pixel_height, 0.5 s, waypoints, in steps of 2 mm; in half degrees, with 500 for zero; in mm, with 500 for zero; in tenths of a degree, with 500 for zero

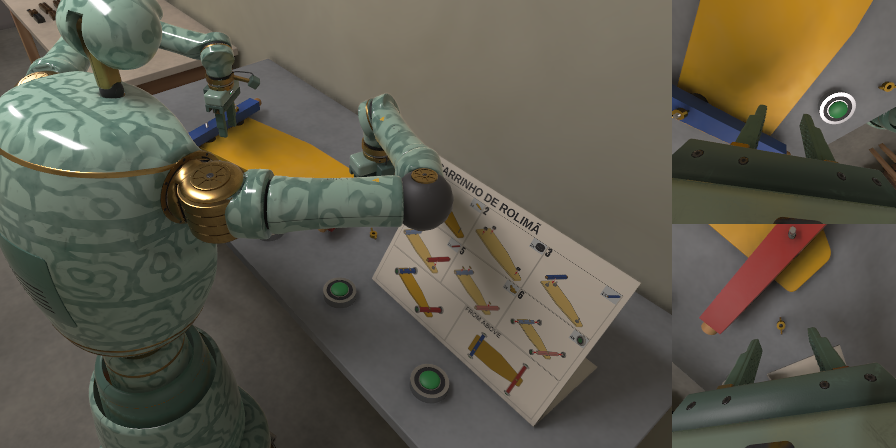R 93 741 910, 2 100 4, 91 -3 42, 62. L -283 746 1209, 0 100 1, -26 1 -97, 46. Base. Camera 1648, 0 67 74, 100 -1 0

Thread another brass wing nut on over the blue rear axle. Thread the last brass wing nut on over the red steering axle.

R375201452495490502500 L222148451500380500500 B500500500
